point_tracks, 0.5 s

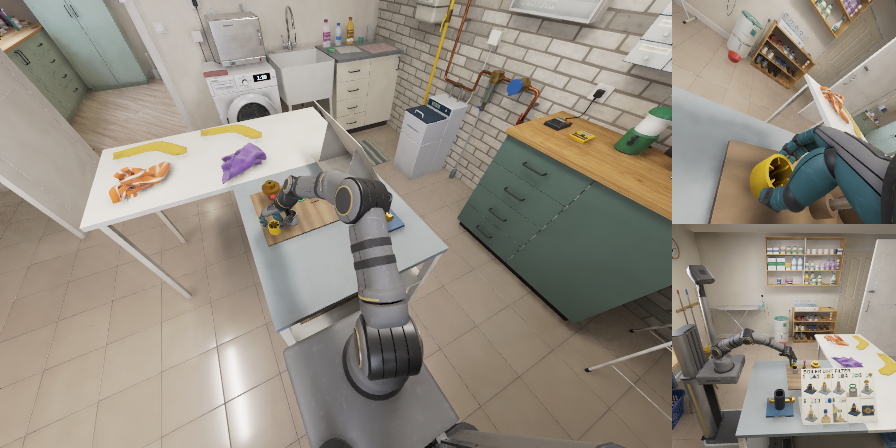R -230 6 851, 0 65 76, -99 -13 10, 39, tips 13 13 105, 18 65 105, 3 66 105. Base. Head -26 50. Camera 695, 0 -64 -77
0: (265.6, 201.5, 0.759)
1: (280.7, 225.7, 0.848)
2: (265.3, 223.7, 0.854)
3: (0.013, 0.013, 0.105)
4: (0.018, 0.065, 0.105)
5: (0.003, 0.066, 0.105)
base: (0.000, 0.000, 0.000)
head: (-0.454, 0.872)

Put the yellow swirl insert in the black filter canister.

0: (268.1, 186.1, 0.713)
1: (281.5, 213.7, 0.800)
2: (269.8, 211.0, 0.808)
3: (0.013, 0.027, 0.102)
4: (0.018, 0.056, 0.104)
5: (0.003, 0.060, 0.104)
head: (-0.452, 0.872)
